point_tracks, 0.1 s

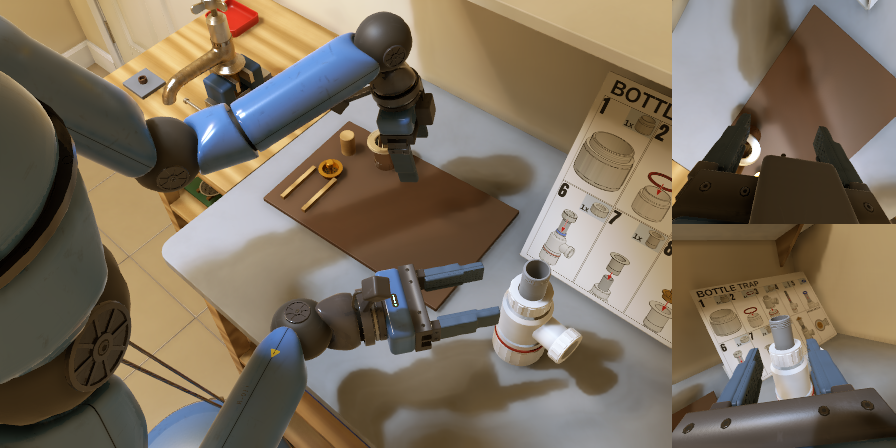R 177 86 829, 98 -19 3, 17 77 -61, 54. L 121 -112 1057, 27 56 78, -23 82 -52, 79. Camera 884, -9 -61 -79
0: (383.8, 312.0, 0.825)
1: (471.1, 268.6, 0.851)
2: (489.2, 319.3, 0.806)
10: (397.5, 96.9, 0.963)
11: (406.6, 176.6, 1.032)
12: (417.7, 127.5, 1.083)

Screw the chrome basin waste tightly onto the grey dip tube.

0: (383.8, 311.8, 0.825)
1: (471.1, 268.4, 0.851)
2: (489.2, 319.2, 0.806)
10: (385.9, 80.8, 0.996)
11: (398.1, 159.8, 1.061)
12: (390.6, 115.7, 1.121)
